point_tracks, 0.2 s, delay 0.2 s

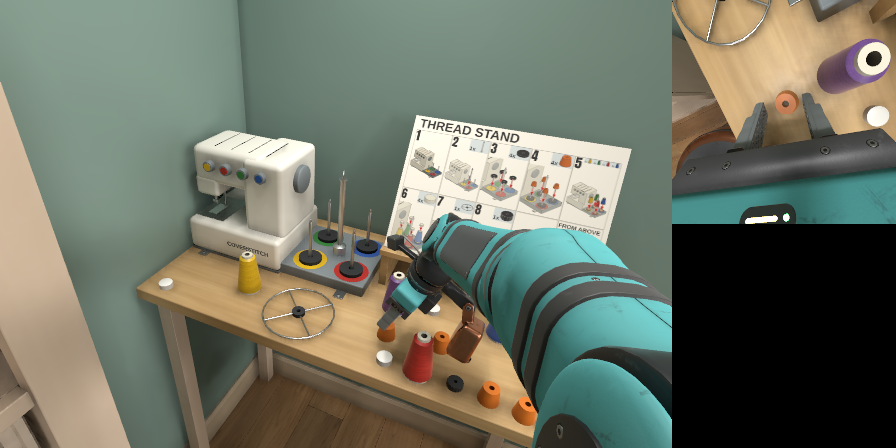R 108 179 828, -37 65 66, 58 -39 71, 45. Base. Camera 632, 4 -86 -51
0: (420.9, 279.9, 0.749)
1: (381.6, 323.6, 0.805)
2: (397.8, 305.4, 0.851)
base: (0.000, 0.000, 0.000)

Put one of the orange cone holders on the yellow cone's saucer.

0: (419.5, 288.0, 0.758)
1: (380.8, 330.8, 0.814)
2: (396.9, 312.3, 0.861)
